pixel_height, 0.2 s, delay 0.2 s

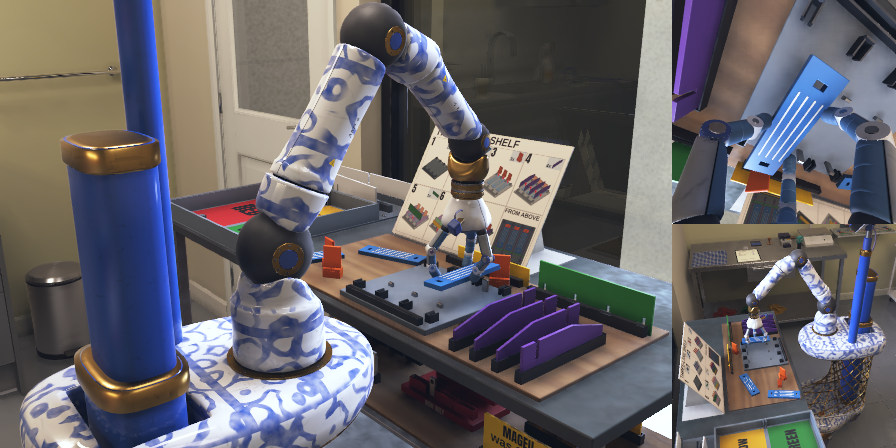R 232 476 1253, 0 100 1, -60 -1 80, 69, tips 0 -23 145, 40 33 146, -40 32 146. Base. Camera 553, -1 29 96, 100 2 0

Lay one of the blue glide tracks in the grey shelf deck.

R463275070499500499485t500515493i499491500m500491500 B500500500
